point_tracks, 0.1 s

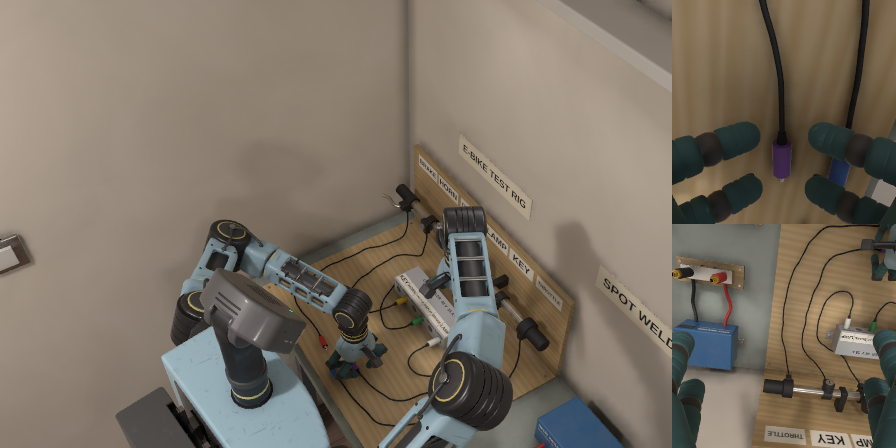R 228 157 1498, 7 70 71, -60 -54 59, 112, tips 19 -66 131, 19 66 131, -19 66 131, -19 -66 131. L 50 333 1864, 7 70 71, -82 45 -36, 25, tips 19 20 109, 19 -21 109, -19 -21 109, -19 21 109. Base. Camera 2398, -7 -70 -71
0: (460.6, 265.1, 1.412)
1: (483.1, 330.0, 1.459)
2: (434.3, 287.0, 1.537)
3: (0.019, -0.066, 0.131)
4: (0.019, 0.066, 0.131)
5: (-0.019, 0.066, 0.131)
6: (-0.019, -0.066, 0.131)
10: (353.9, 336.5, 1.778)
11: (348.8, 372.5, 1.856)
12: (364.5, 362.5, 1.872)
13: (0.019, 0.020, 0.109)
14: (0.019, -0.021, 0.109)
15: (-0.019, -0.021, 0.109)
16: (-0.019, 0.021, 0.109)
base: (0.000, 0.000, 0.000)

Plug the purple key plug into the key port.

10: (354.1, 341.0, 1.790)
11: (349.3, 376.5, 1.868)
12: (365.0, 366.5, 1.883)
13: (0.019, 0.021, 0.109)
14: (0.019, -0.020, 0.109)
15: (-0.019, -0.020, 0.109)
16: (-0.019, 0.020, 0.109)
